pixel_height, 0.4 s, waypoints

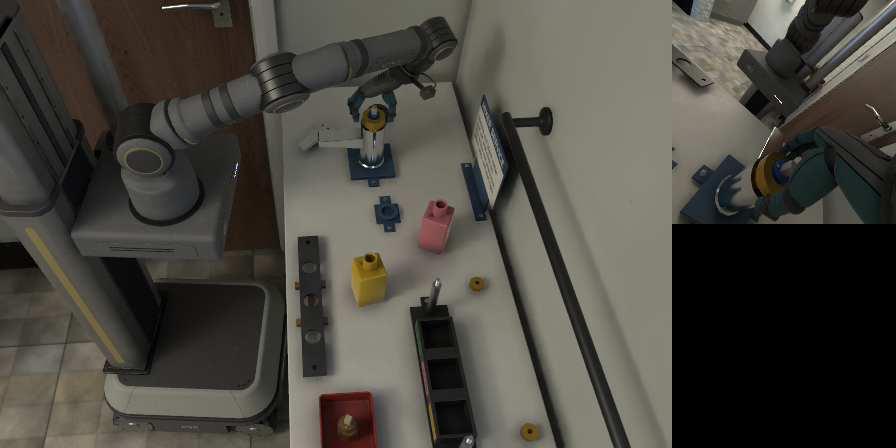R 79 865 931, 0 100 0, -100 0 6, 58, tips 13 4 105, 18 74 106, 3 74 105. Base. Camera 1007, 0 80 60, 100 0 0

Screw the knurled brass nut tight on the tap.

R373116143500499500498t500501500i500497500m500497500 B500500500
